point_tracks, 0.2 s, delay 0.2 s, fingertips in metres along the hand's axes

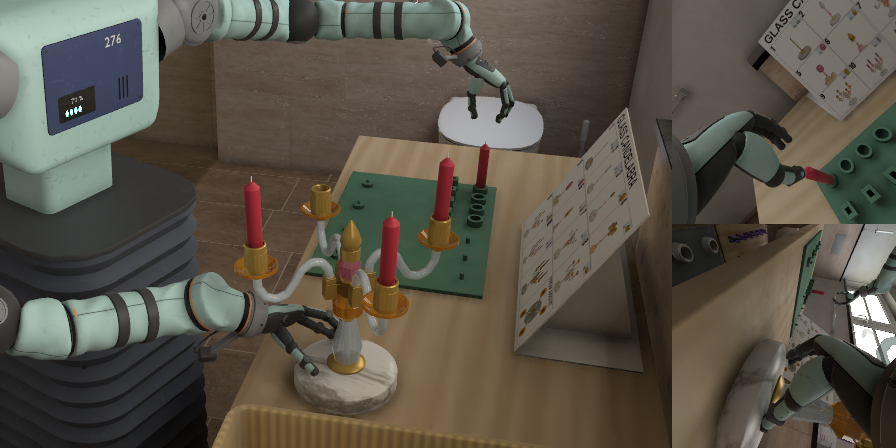R -18 189 1286, 73 68 1, 45 -49 75, 78, tips 3 -5 103, 13 87 105, 3 84 106. L 296 -214 1727, -3 88 47, -98 -12 18, 34, tips 12 -16 104, 20 -63 105, 5 -63 105. Base. Camera 818, 2 -88 -48
0: (262.5, 296.5, 1.285)
1: (306.7, 373.2, 1.249)
2: (337.4, 333.0, 1.323)
3 thumb: (0.003, -0.005, 0.103)
4 index: (0.013, 0.087, 0.105)
5 middle: (0.003, 0.084, 0.106)
10: (492.7, 54.5, 1.671)
11: (472.0, 112.5, 1.732)
12: (499.9, 115.3, 1.722)
13 thumb: (0.012, -0.016, 0.104)
14 index: (0.020, -0.063, 0.105)
15 middle: (0.005, -0.063, 0.105)
base: (0.000, 0.000, 0.000)

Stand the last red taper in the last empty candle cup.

0: (263.2, 300.2, 1.287)
1: (307.1, 376.6, 1.252)
2: (336.9, 338.2, 1.323)
3 thumb: (0.013, -0.003, 0.105)
4 index: (0.018, 0.083, 0.106)
10: (493.8, 69.3, 1.704)
11: (473.6, 125.8, 1.765)
12: (501.1, 128.1, 1.758)
